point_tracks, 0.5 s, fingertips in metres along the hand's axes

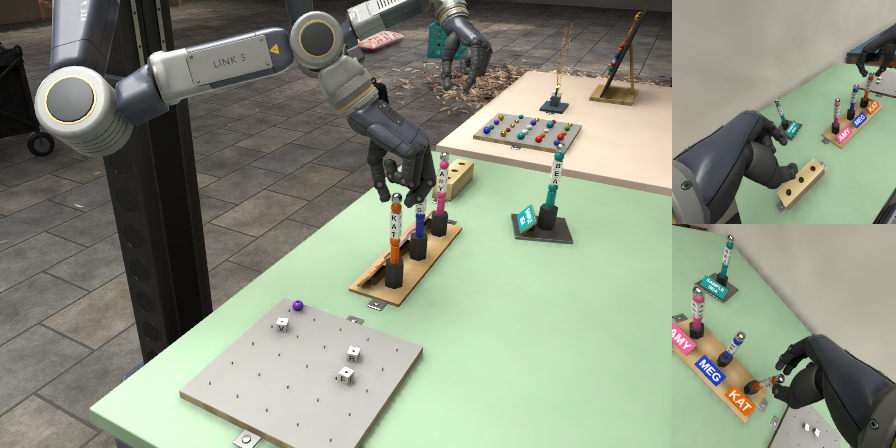R 88 -43 810, 0 89 46, 97 12 -23, 20, tips 14 29 125, 24 64 126, 6 64 125, -10 40 66, -21 39 59. L 241 -277 1131, -21 97 11, -63 -22 74, 18, tips 15 -23 124, 15 -71 126, 6 -43 74, -10 -40 66, -21 -39 59. Base. Camera 487, 0 -88 -47
0: (401.4, 110.1, 0.754)
1: (383.2, 191.4, 0.814)
2: (411.2, 194.3, 0.805)
3 thumb: (0.014, 0.029, 0.125)
4 index: (0.024, 0.064, 0.126)
5 middle: (0.006, 0.064, 0.125)
6 ring: (-0.010, 0.040, 0.066)
7 little: (-0.021, 0.039, 0.059)
10: (470.8, 22.1, 1.118)
11: (449.0, 82.9, 1.145)
12: (464.4, 83.7, 1.117)
13 thumb: (0.015, -0.023, 0.124)
14 index: (0.015, -0.071, 0.126)
15 middle: (0.006, -0.043, 0.074)
16 ring: (-0.010, -0.040, 0.066)
17 little: (-0.021, -0.039, 0.059)
base: (0.000, 0.000, 0.000)

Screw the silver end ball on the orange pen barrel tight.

0: (400.1, 110.2, 0.754)
1: (386.0, 191.9, 0.813)
2: (405.0, 194.1, 0.806)
3 thumb: (0.015, 0.036, 0.125)
4 index: (0.024, 0.057, 0.126)
5 middle: (0.006, 0.058, 0.126)
10: (470.8, 22.0, 1.118)
11: (449.1, 82.9, 1.145)
12: (464.4, 83.6, 1.117)
14 index: (0.015, -0.070, 0.125)
17 little: (-0.021, -0.039, 0.060)
